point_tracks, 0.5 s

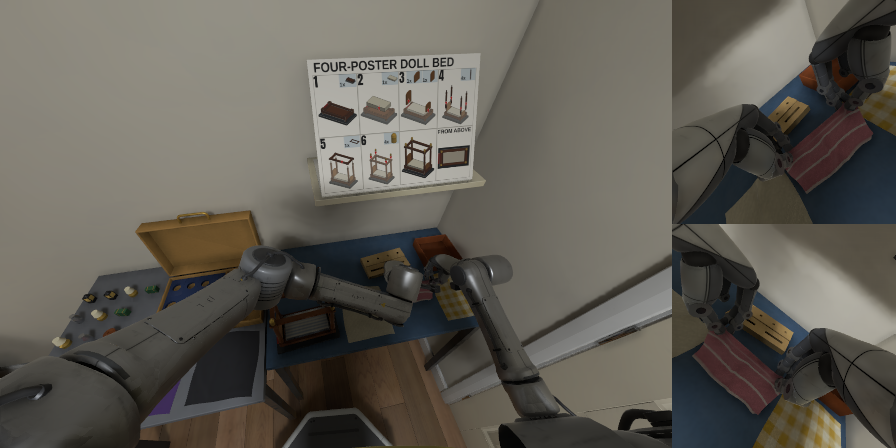R 338 199 801, -6 72 69, -33 -67 67, 0, tips 18 48 131, 25 61 135, 7 58 134, -11 46 60. L 206 213 788, 7 71 70, -4 70 -71, 0, tips 19 -50 131, 25 -63 135, 6 -59 133, -11 -47 60. Base. Head -4 45. Camera 784, 0 -71 -71
0: (444.2, 258.5, 0.718)
1: (432.7, 281.8, 0.794)
2: (429.2, 277.1, 0.808)
3: (0.018, 0.048, 0.131)
4: (0.025, 0.061, 0.135)
5: (0.007, 0.058, 0.134)
6: (-0.011, 0.046, 0.060)
10: (399.0, 264.3, 0.704)
11: (395.0, 287.2, 0.781)
12: (394.1, 282.0, 0.795)
13: (0.019, -0.050, 0.131)
14: (0.025, -0.063, 0.135)
15: (0.006, -0.059, 0.133)
16: (-0.011, -0.047, 0.060)
base: (0.000, 0.000, 0.000)
head: (-0.069, 0.785)

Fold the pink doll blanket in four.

0: (444.4, 250.8, 0.714)
1: (432.7, 275.0, 0.790)
2: (429.3, 270.3, 0.804)
3: (0.019, 0.061, 0.126)
4: (0.023, 0.050, 0.131)
5: (0.007, 0.052, 0.130)
6: (-0.011, 0.045, 0.061)
10: (398.5, 256.6, 0.700)
11: (394.5, 280.4, 0.777)
12: (393.6, 275.3, 0.791)
13: (0.019, -0.061, 0.126)
14: (0.023, -0.052, 0.131)
15: (0.006, -0.053, 0.131)
